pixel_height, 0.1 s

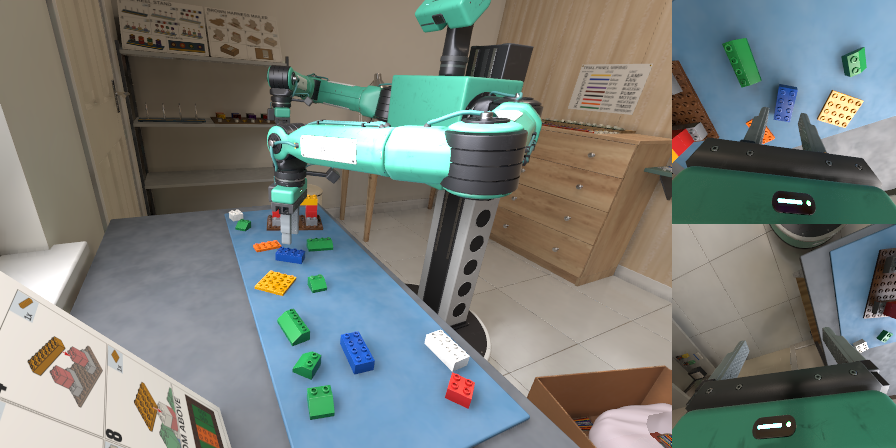R -176 209 1137, -1 100 1, 24 1 -97, 110. L -85 326 670, 1 100 0, -18 0 -98, 44. Base. Camera 401, 3 40 91, 100 -6 0

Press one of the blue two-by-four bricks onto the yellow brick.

L289234072 B500500500
